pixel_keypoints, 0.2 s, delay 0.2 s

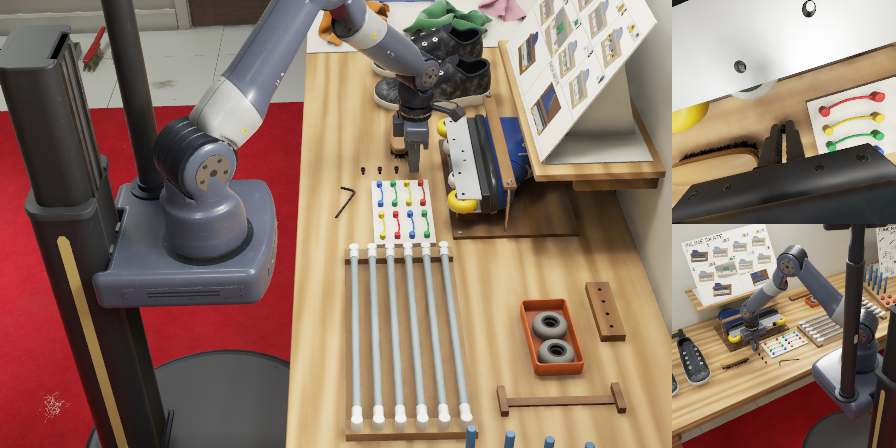R 162 -125 1920, 2 78 63, 0 63 -78, 9. Base. Camera 1144, -4 -77 -63

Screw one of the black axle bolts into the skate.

R581301475579373474580382477 B500500500
